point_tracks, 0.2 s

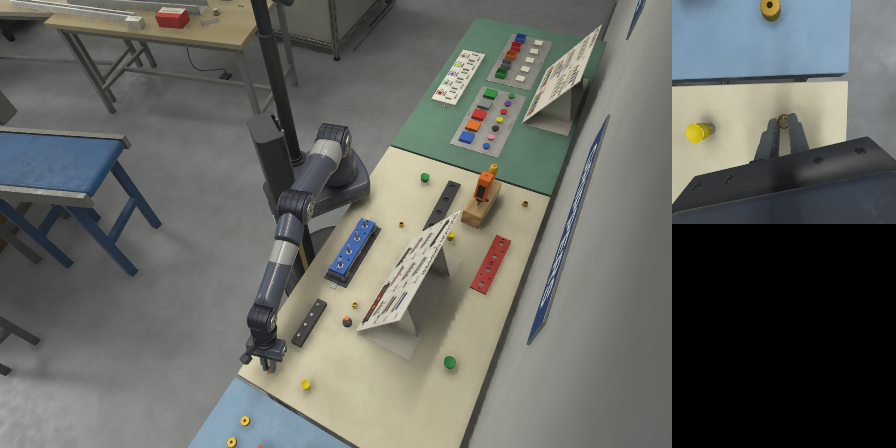R -206 443 1345, 0 81 59, -96 -16 21, 16. Base. Camera 1356, -9 -59 -81
0: (264.7, 341.1, 1.274)
1: (273.8, 367.5, 1.341)
2: (263.0, 364.9, 1.348)
base: (0.000, 0.000, 0.000)

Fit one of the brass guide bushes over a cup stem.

0: (267.1, 332.0, 1.258)
1: (273.4, 358.5, 1.327)
2: (267.4, 356.8, 1.332)
